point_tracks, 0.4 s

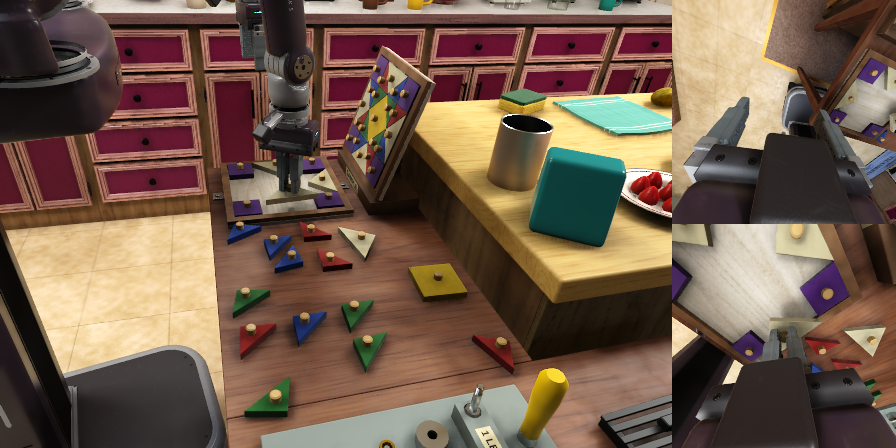R -86 -75 896, -5 83 55, 97 17 -17, 12. L -189 -383 1108, -4 83 56, 42 52 -75, 94. Base. Camera 502, 5 -83 -55
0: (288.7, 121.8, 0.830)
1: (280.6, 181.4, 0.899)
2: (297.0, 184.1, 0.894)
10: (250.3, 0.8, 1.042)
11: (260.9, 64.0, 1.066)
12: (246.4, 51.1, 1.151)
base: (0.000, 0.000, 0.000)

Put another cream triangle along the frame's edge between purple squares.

0: (288.4, 128.5, 0.836)
1: (283.5, 187.6, 0.904)
2: (293.4, 189.6, 0.900)
